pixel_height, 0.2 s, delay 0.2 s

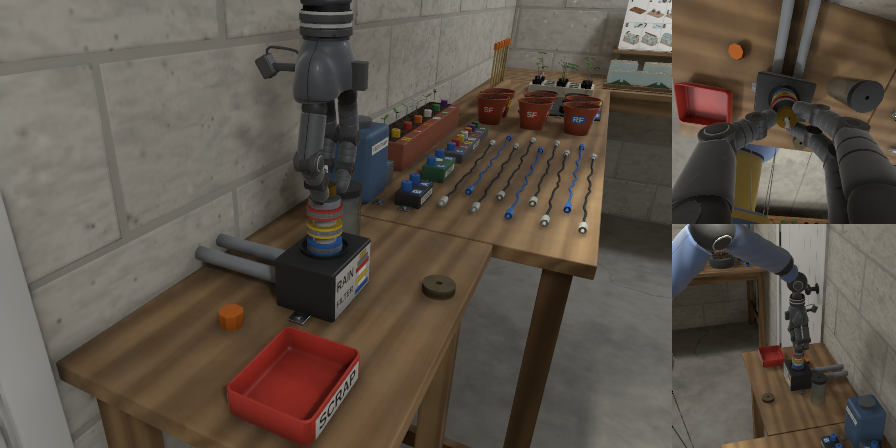R -10 225 608, 0 100 4, 33 -4 94, 16, tips 0 -20 176, 15 20 178, -15 18 178. Camera 398, 1 42 91, 100 -2 0

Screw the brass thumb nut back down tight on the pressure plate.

R323181173500562500485t500507498i500495498m500494498
